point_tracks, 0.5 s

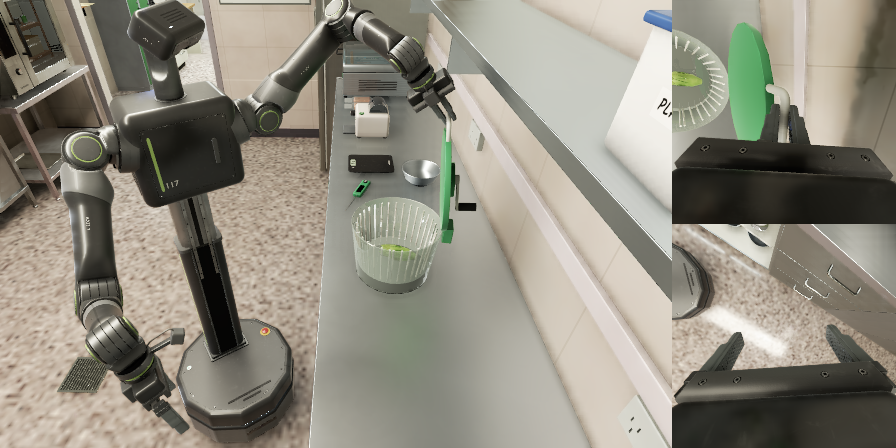R -325 365 821, 31 79 53, 53 33 -78, 110. L 300 -283 1081, 63 58 52, 77 -40 -49, 11. Camera 1888, 0 -79 -61
0: (140.2, 368.7, 0.757)
1: (167.2, 383.7, 0.872)
2: (181.3, 427.4, 0.770)
10: (424.5, 82.5, 1.019)
11: (453.2, 113.5, 1.073)
12: (442.4, 119.7, 1.089)

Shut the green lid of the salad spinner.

0: (139.3, 368.6, 0.757)
1: (166.5, 383.6, 0.872)
2: (180.4, 427.2, 0.770)
10: (401.4, 88.9, 1.032)
11: (423.3, 122.5, 1.103)
12: (413.6, 126.3, 1.114)
